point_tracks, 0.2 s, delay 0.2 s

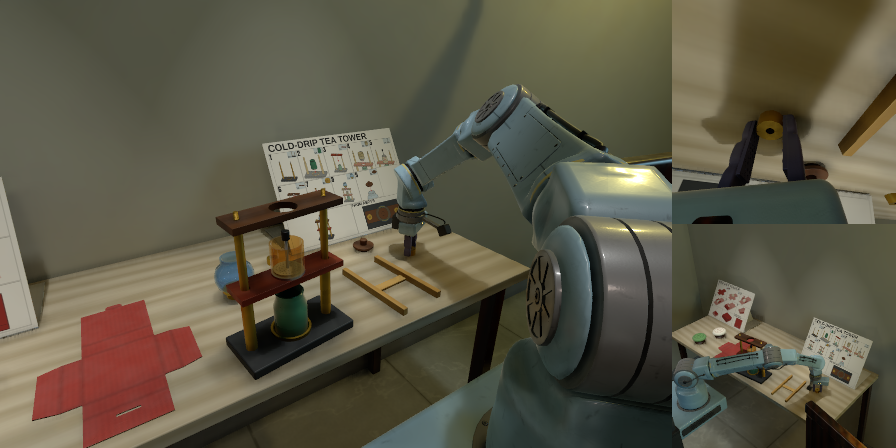R 185 68 988, 1 91 41, -49 36 -80, 27. Camera 477, -1 -92 -40
0: (410.5, 205.8, 0.940)
1: (410.3, 245.8, 1.007)
2: (404.1, 253.4, 0.970)

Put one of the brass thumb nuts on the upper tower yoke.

0: (410.9, 200.0, 0.934)
1: (408.9, 242.7, 0.990)
2: (406.4, 245.9, 0.974)
